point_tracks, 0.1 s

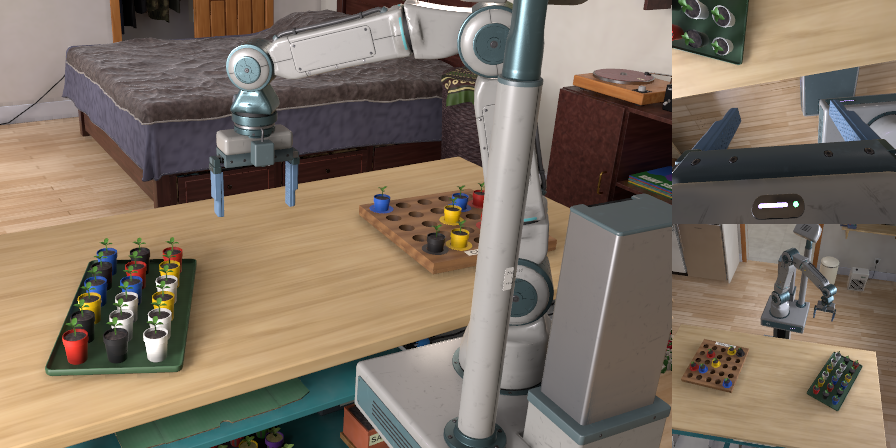R -130 -34 1257, -3 92 40, 90 -15 41, 110. Base. Camera 779, 3 -92 -40
0: (253.8, 130.1, 1.209)
1: (215.6, 207.4, 1.231)
2: (291.8, 196.6, 1.284)
base: (0.000, 0.000, 0.000)

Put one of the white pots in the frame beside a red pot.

base: (0.005, 0.000, 0.026)
